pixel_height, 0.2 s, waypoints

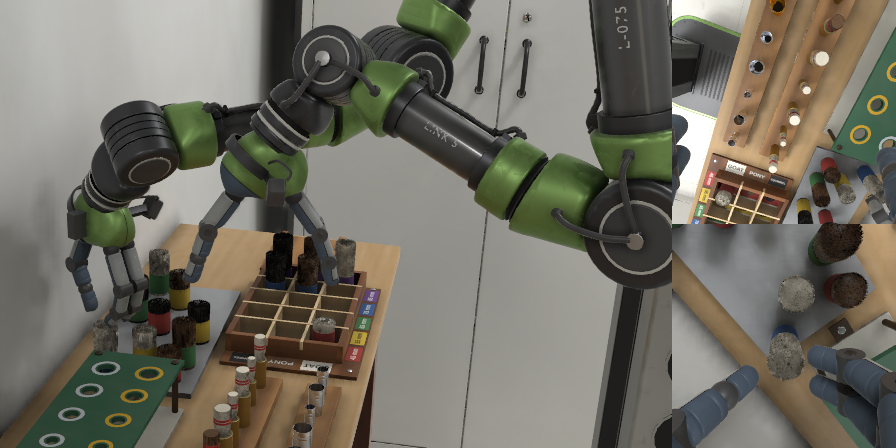R -257 568 1171, 0 100 0, 78 0 -63, 34, tips 0 -27 146, 12 25 146, -12 25 146. L -57 453 1042, 0 100 0, -99 0 -13, 126, tips 0 75 145, 12 -74 147, -12 -74 147. Base. Camera 675, 2 36 93, 100 -5 0

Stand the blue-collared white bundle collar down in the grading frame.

R104318089500500500499t500500500i500500500m500499500 L261268223500499500500 B500500500
